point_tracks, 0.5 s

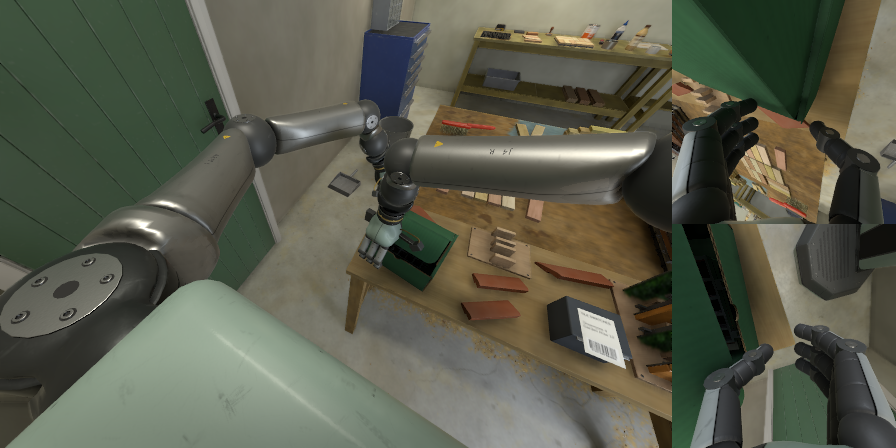R 113 81 619, -6 67 74, -65 54 -54, 24, tips 0 -22 145, 23 20 147, 0 20 147, -23 20 147. L 214 -83 759, 48 61 63, -69 -18 70, 60, tips 0 40 145, 23 -39 147, 0 -38 147, -23 -38 147. Base. Camera 670, 0 -63 -78
0: (385.8, 223.3, 0.530)
1: (380.2, 247.6, 0.631)
2: (371.6, 257.3, 0.607)
3: (0.000, -0.022, 0.145)
4: (0.023, 0.020, 0.147)
5: (0.000, 0.020, 0.147)
6: (-0.023, 0.020, 0.147)
10: (386.3, 171.9, 0.683)
11: (388.0, 197.4, 0.787)
12: (408.9, 199.9, 0.731)
13: (0.000, 0.040, 0.145)
14: (0.023, -0.039, 0.147)
15: (0.000, -0.038, 0.147)
16: (-0.023, -0.038, 0.147)
base: (0.000, 0.000, 0.000)

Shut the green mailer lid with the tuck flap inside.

0: (389.1, 222.9, 0.552)
1: (383.3, 246.3, 0.653)
2: (374.6, 256.2, 0.628)
3: (0.000, -0.024, 0.146)
4: (0.023, 0.021, 0.146)
10: (385.7, 173.5, 0.684)
11: (387.1, 198.7, 0.789)
12: (408.1, 201.6, 0.733)
14: (0.023, -0.037, 0.147)
